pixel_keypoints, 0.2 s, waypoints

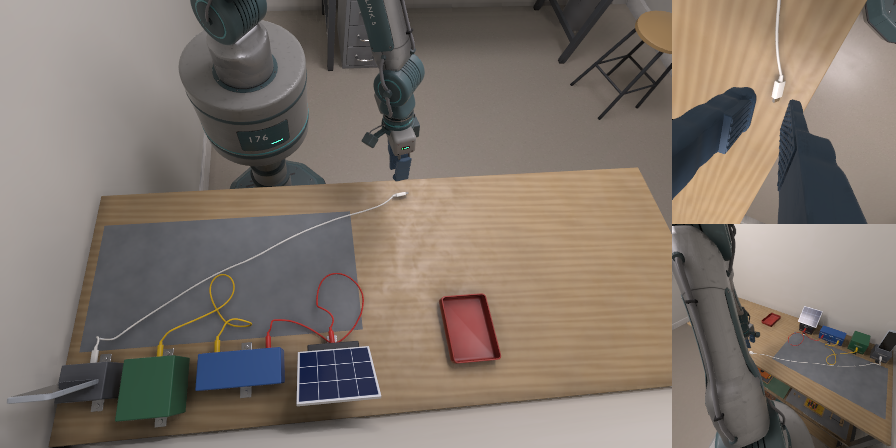R 151 -144 869, 13 52 85, -18 -83 53, 26. Base. Camera 852, 4 -40 -91

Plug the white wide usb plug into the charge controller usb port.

R569373530567430533561409529 B500500500
